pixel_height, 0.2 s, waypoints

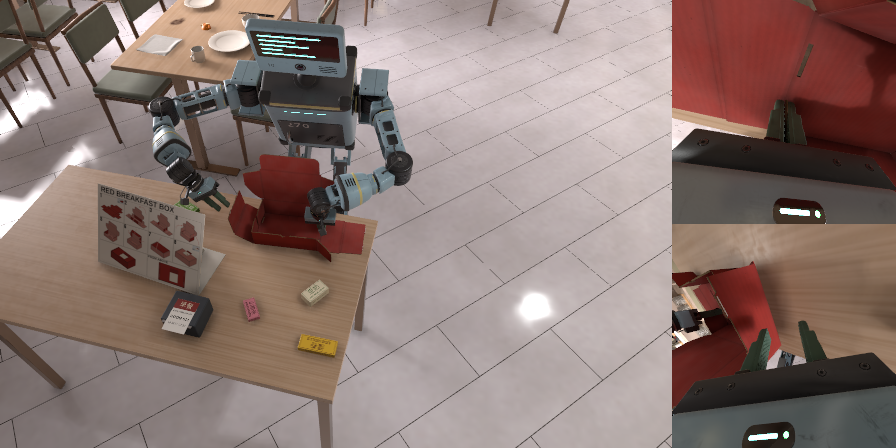R -433 1315 1234, 58 81 -8, -80 59 14, 40. L -58 1393 1187, 2 97 22, -99 0 10, 3. Base. Camera 1410, 0 76 66, 100 0 0

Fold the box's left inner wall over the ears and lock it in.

R231208085497500481520 L321229005502500500501 B500500500
